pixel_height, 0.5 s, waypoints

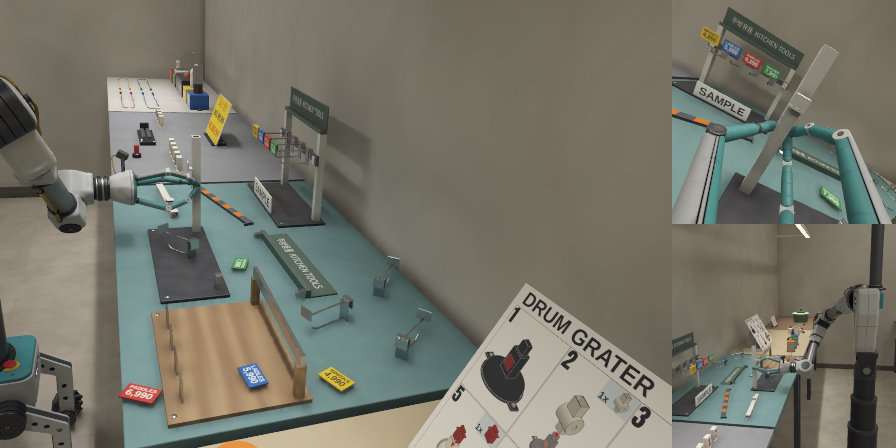R -312 456 1338, 92 1 38, 38 1 -92, 12, tips 0 -19 198, 4 8 195, -4 8 195. Base. Camera 589, 3 37 93, 100 -9 0

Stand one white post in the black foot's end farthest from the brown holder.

R195187128500500500509t500528489i478482487m523481487 B500500500
